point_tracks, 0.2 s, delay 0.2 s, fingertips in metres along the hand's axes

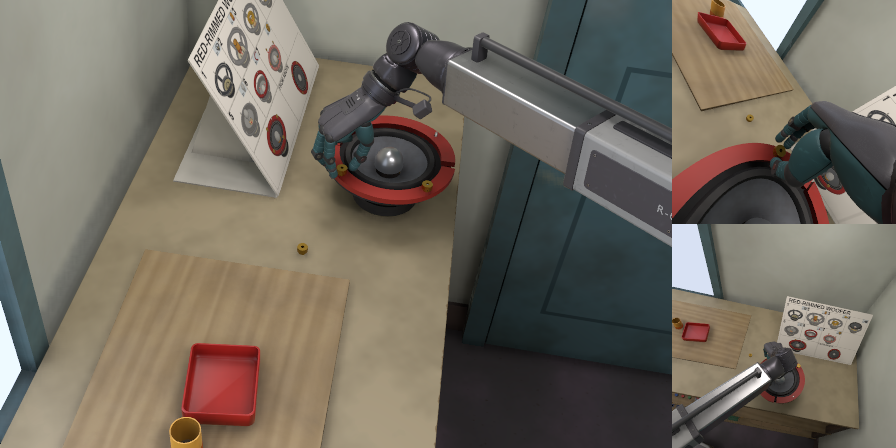R 11 -96 1456, -5 72 69, -95 19 -26, 22, tips 15 29 122, 24 66 123, 6 66 122, -8 31 78, -18 32 69. Base. Camera 1059, 7 -72 -70
0: (345.6, 106.4, 1.373)
1: (353.5, 162.9, 1.462)
2: (329.5, 167.4, 1.451)
3 thumb: (0.015, 0.029, 0.122)
4 index: (0.024, 0.066, 0.123)
5 middle: (0.006, 0.066, 0.122)
6 ring: (-0.008, 0.031, 0.078)
7 little: (-0.018, 0.032, 0.069)
base: (0.000, 0.000, 0.000)

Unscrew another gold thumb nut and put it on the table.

0: (346.2, 106.0, 1.371)
1: (352.9, 169.2, 1.447)
2: (330.9, 160.1, 1.461)
6 ring: (-0.009, 0.031, 0.077)
7 little: (-0.018, 0.033, 0.070)
